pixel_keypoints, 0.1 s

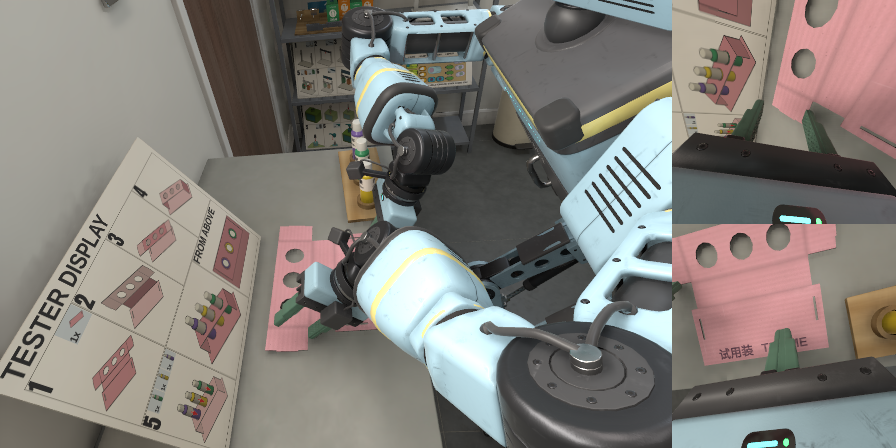R 66 32 739, -33 68 65, -5 -70 71, 0. L -61 160 630, -63 57 53, 78 43 46, 55. Base. Camera 594, -9 -71 -70

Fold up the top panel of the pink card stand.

R562454501 L487585482485657499427637503 B500500500
